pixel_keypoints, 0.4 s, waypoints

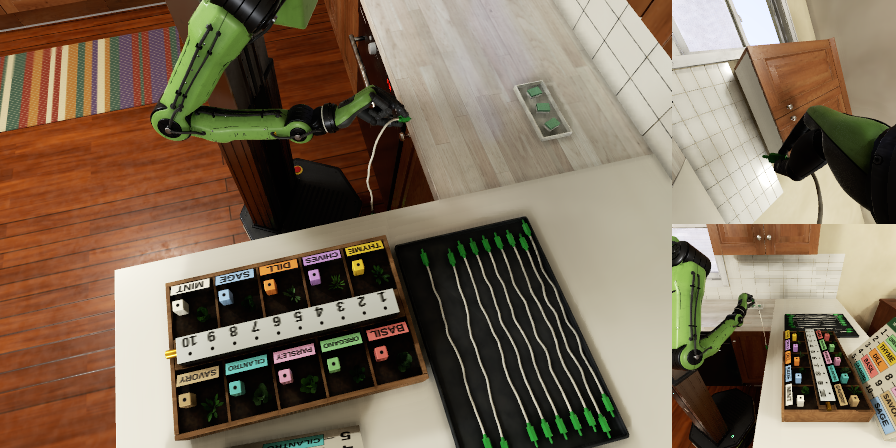R 140 -233 956, 92 39 12, 37 -71 -60, 1, tips 15 35 124, 16 57 126, 7 45 63, -10 43 55. Base. Camera 1934, -2 -43 -90

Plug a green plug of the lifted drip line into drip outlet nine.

R513306500561344498564335502t503518493i503481493m500500500r500499501 B500500499
